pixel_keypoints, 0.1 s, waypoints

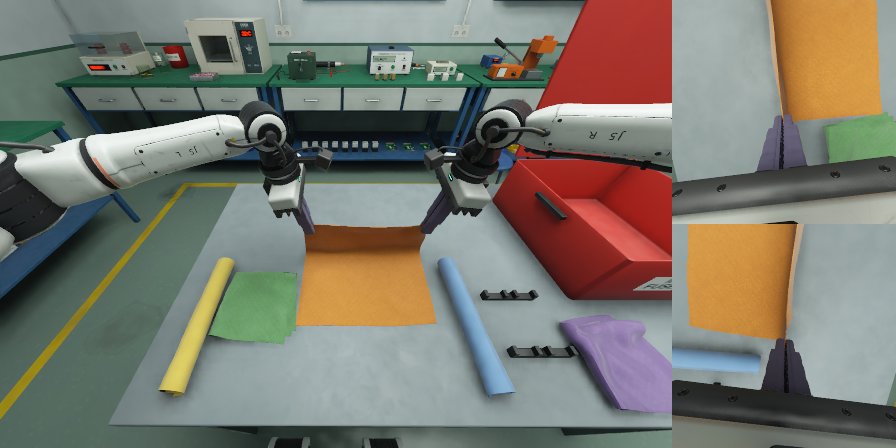R 221 8 543, -13 61 78, 1 -78 62, 2. L -66 9 543, 18 61 77, 1 78 -62, 2. Base. Head 0 45. Camera 1303, 0 -71 -71

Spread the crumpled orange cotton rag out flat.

R630462410596521430594513423 L450461414468526421468510432 B499500500 E497500
